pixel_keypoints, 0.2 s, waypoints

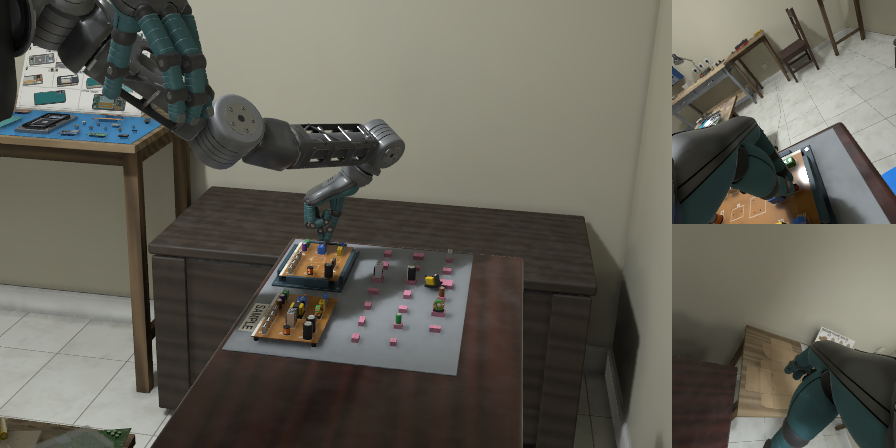R -163 -115 824, -2 94 34, 78 23 -58, 96, tips 15 -12 123, 21 106 124, 4 106 125, -13 107 122. L -24 22 1828, -2 94 34, 100 3 -1, 0, tips 13 -40 125, 17 -51 126, 6 -44 71, -10 -41 63. Base. Camera 682, 2 -94 -34

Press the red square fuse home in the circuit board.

R312121500t500500500 L489427497t502494498i500504499m500500502r500500502 B500500500
